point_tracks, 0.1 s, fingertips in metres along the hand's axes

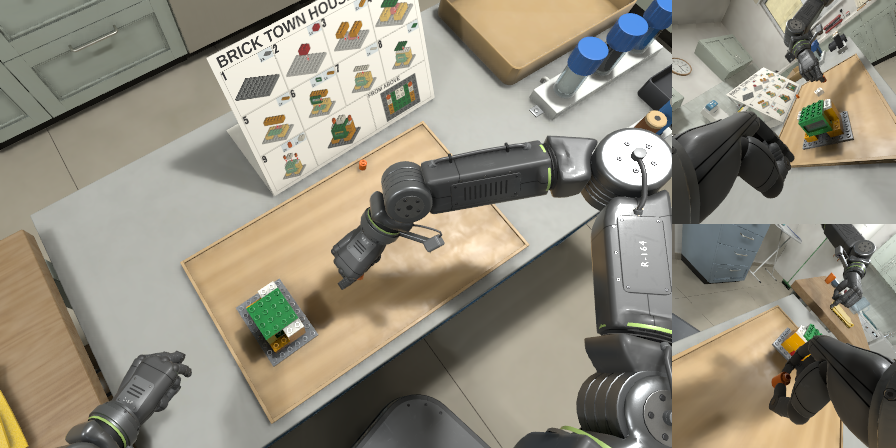R 37 88 830, 0 38 93, -75 61 -25, 5, tips 14 26 90, 15 49 92, 6 38 53, -9 35 48, -18 35 43. L -227 226 723, 19 12 97, -37 93 -4, 0, tips 17 -37 67, 15 -40 104, 5 -37 62, -8 -34 55, -19 -32 50. Base. Camera 1733, 1 -38 -93
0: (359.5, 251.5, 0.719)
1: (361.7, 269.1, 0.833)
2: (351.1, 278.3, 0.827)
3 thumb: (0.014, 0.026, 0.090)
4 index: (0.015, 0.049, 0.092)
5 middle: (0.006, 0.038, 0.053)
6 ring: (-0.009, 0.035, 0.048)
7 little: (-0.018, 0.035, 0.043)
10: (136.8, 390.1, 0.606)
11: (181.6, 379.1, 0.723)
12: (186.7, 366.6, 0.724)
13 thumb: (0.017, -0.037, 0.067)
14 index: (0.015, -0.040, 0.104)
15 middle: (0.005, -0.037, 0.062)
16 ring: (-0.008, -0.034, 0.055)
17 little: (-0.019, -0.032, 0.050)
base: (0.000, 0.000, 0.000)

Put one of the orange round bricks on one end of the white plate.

0: (312.4, 252.9, 0.697)
1: (319.5, 271.9, 0.811)
2: (310.1, 279.0, 0.806)
3 thumb: (0.015, 0.033, 0.088)
4 index: (0.016, 0.043, 0.088)
6 ring: (-0.009, 0.035, 0.047)
7 little: (-0.018, 0.035, 0.042)
10: (135.4, 391.1, 0.606)
11: (180.4, 380.3, 0.722)
12: (185.6, 367.8, 0.723)
13 thumb: (0.017, -0.037, 0.068)
